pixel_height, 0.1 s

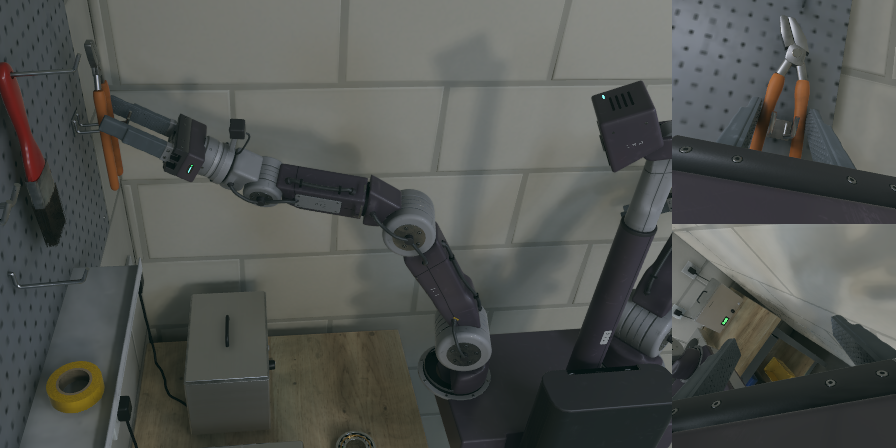R 713 881 1251, -83 53 20, 45 41 80, 110. L -318 490 905, -86 -50 -11, -12 0 99, 54. Camera 1279, 2 60 80, 100 -4 0

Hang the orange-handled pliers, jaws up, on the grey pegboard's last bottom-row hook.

R628212397500500500500 L112113790500500500510
